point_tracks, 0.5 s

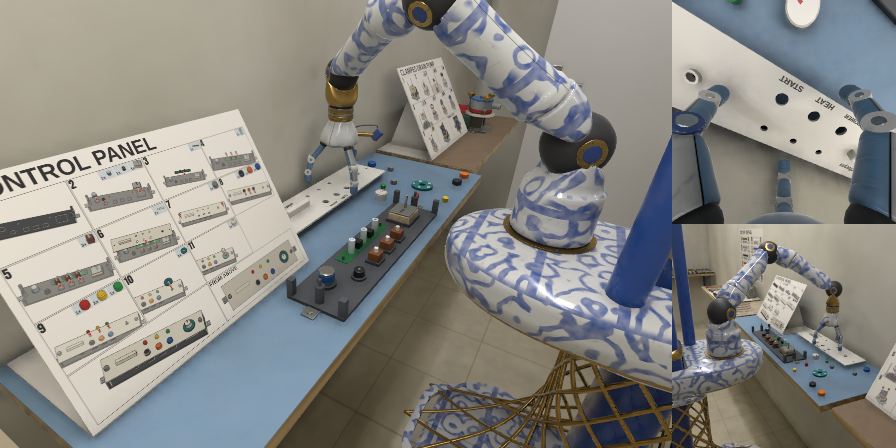R 6 -115 1027, -3 88 47, -51 39 -77, 133, tips 0 -74 147, 64 37 147, -64 37 147. Base. Camera 433, 3 -88 -48
0: (339.1, 130.3, 0.970)
1: (351.7, 168.6, 1.085)
2: (321.0, 187.1, 0.969)
3: (0.000, -0.074, 0.147)
4: (0.064, 0.037, 0.147)
5: (-0.064, 0.037, 0.147)
base: (0.000, 0.000, 0.000)

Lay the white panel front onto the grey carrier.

0: (335.1, 135.8, 0.974)
1: (350.9, 167.8, 1.096)
2: (320.5, 193.5, 0.989)
5: (-0.065, 0.037, 0.147)
